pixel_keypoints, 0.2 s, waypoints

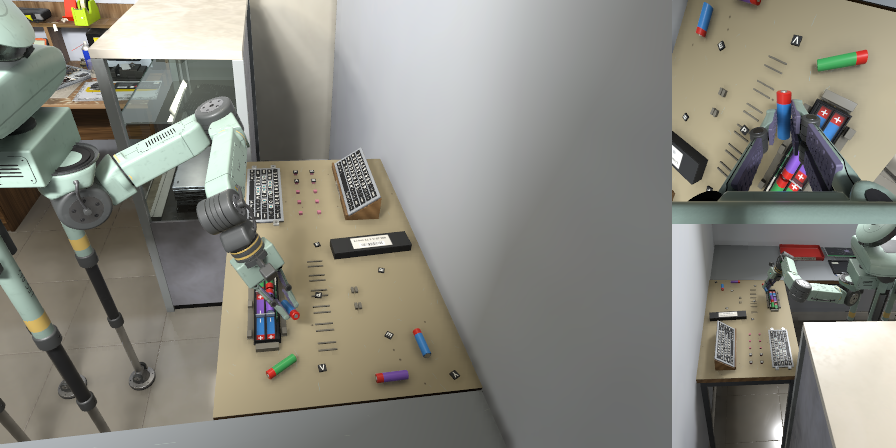R -105 169 877, 42 78 47, -77 58 -28, 17. Base. Camera 1554, 6 -78 -62

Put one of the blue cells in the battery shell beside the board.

R402580483438628494429634508 B500500500
